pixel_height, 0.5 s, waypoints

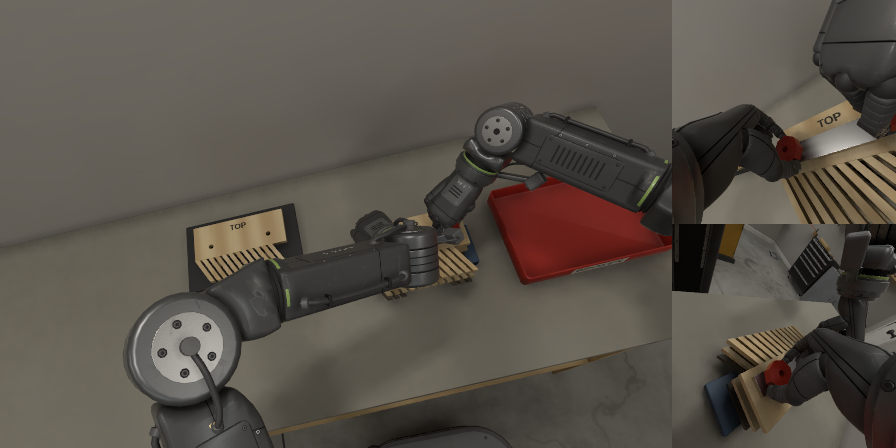R 117 695 314, 0 100 0, -76 0 -65, 19, tips 12 18 104, 13 60 105, 5 38 53, -8 36 47, -19 35 43. L 0 695 290, 0 100 0, 49 0 -87, 18, tips 13 -19 104, 13 -61 106, 5 -38 53, -8 -36 47, -18 -35 43. Base. Camera 814, -10 90 43, 99 11 0

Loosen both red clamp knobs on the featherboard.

R448228120500520500502t500498500i500502500m500499501r500500500l500500500 L381243119500520500503t500503500i500498500m500500500r500500500l500500500 B500500500
